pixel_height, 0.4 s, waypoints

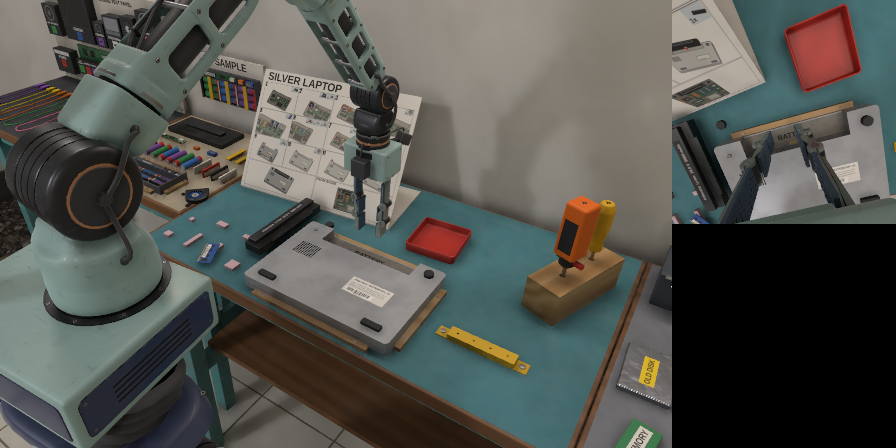R 61 628 923, -1 100 1, 81 1 -59, 38. Base. Camera 709, -1 56 83, 100 2 0

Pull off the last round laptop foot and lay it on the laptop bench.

R420253077500500500500 B500500500
